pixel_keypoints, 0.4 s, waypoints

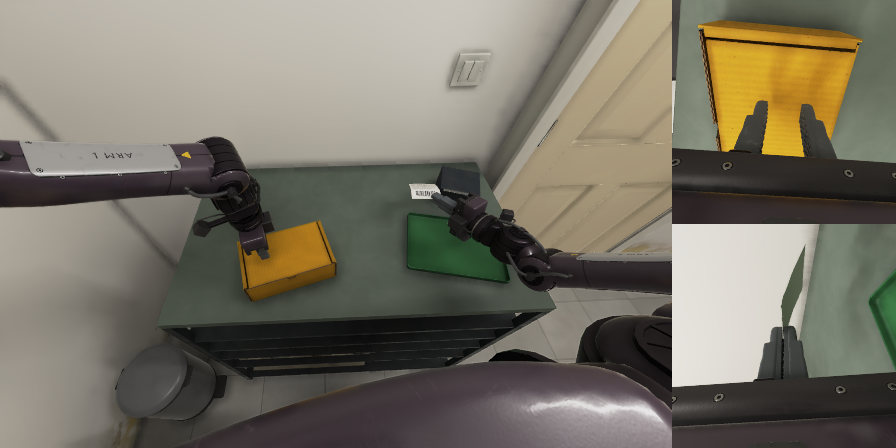R 268 -68 714, -53 -55 65, 10 72 69, 0. L -179 59 658, 4 56 83, -32 -78 54, 30. Base. Head -16 52. Camera 668, 0 -61 -79

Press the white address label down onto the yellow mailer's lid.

R607515472567475466567484467 L400474527417513511418527527 B500500500
